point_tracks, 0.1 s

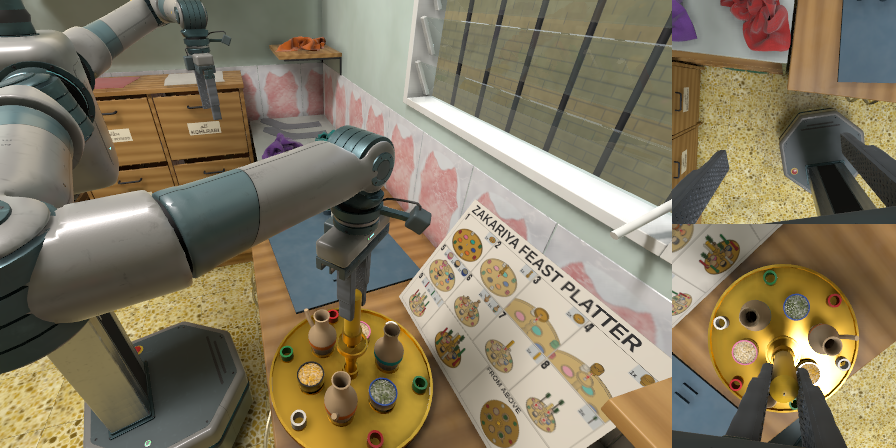R 28 134 552, 0 82 57, -56 48 -68, 27. L -400 -366 1063, 0 82 57, 51 49 -70, 128. Base. Camera 633, 0 -82 -57
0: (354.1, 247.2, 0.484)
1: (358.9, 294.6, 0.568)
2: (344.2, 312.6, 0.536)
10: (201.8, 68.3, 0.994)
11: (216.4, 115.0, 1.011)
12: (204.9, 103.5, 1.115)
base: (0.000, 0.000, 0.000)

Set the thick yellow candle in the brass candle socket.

0: (354.1, 247.4, 0.485)
1: (361.3, 291.6, 0.575)
2: (341.4, 316.2, 0.532)
10: (201.9, 68.3, 0.994)
11: (216.5, 115.0, 1.011)
12: (205.0, 103.5, 1.115)
